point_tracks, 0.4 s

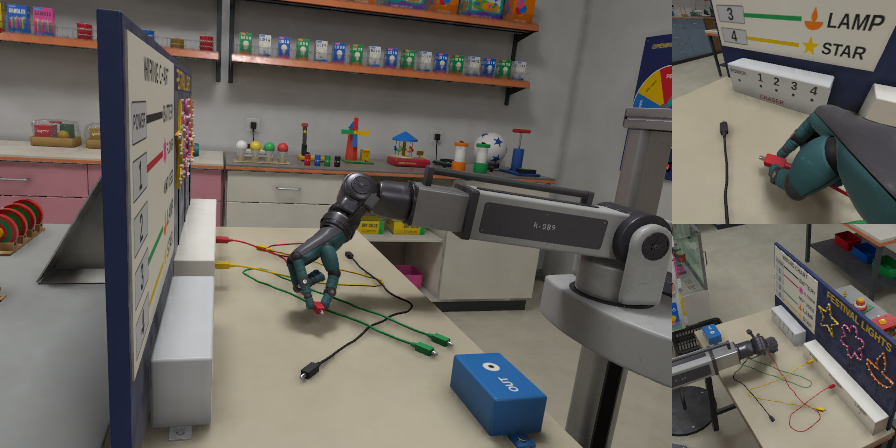R -32 128 833, 14 93 -33, -93 1 -36, 0, tips 17 35 121, 16 60 122, 6 32 74, -8 29 67, -17 31 59. Base. Camera 363, 7 -97 -23
0: (306.9, 232.3, 0.873)
1: (321.5, 300.1, 0.836)
2: (310.0, 301.0, 0.829)
3: (0.017, 0.035, 0.121)
4: (0.016, 0.060, 0.122)
5: (0.006, 0.032, 0.074)
6: (-0.008, 0.029, 0.067)
7: (-0.017, 0.031, 0.059)
base: (0.000, 0.000, 0.000)

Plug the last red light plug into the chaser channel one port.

0: (311.9, 217.3, 0.828)
1: (313.1, 289.4, 0.785)
2: (300.1, 288.8, 0.786)
3: (0.018, 0.045, 0.118)
4: (0.018, 0.052, 0.119)
5: (0.006, 0.032, 0.072)
6: (-0.008, 0.029, 0.065)
7: (-0.016, 0.031, 0.059)
